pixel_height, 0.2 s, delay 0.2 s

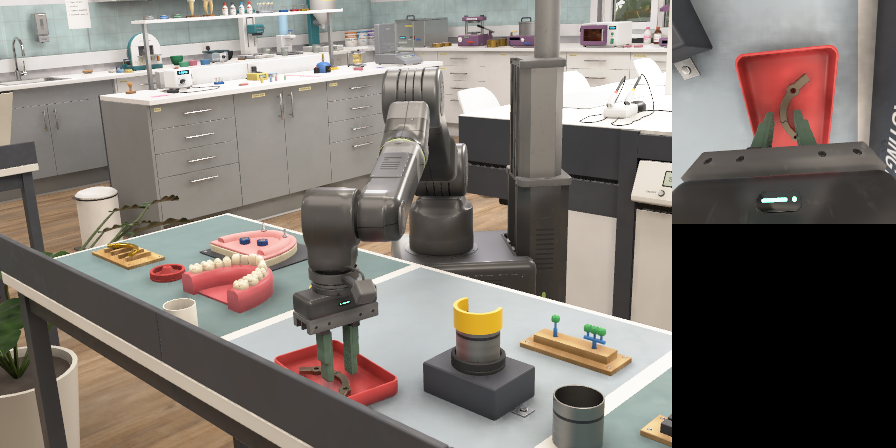R -22 493 1005, 0 100 1, -85 0 -53, 28. Base. Camera 515, -1 27 96, 100 5 0

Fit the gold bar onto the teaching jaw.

R334328079500500500512 B500500500
